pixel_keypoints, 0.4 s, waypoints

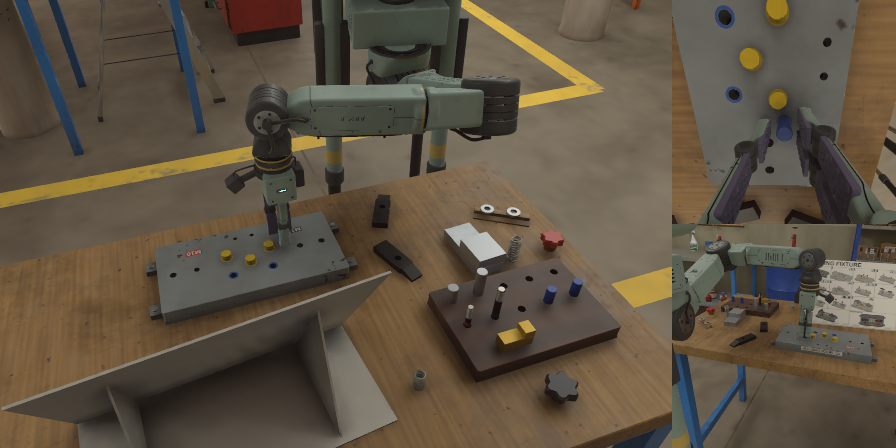R -100 12 1029, 2 76 64, -31 -61 73, 28. Base. Camera 731, -2 -76 -65

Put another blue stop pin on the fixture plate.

R448409473 B500500500
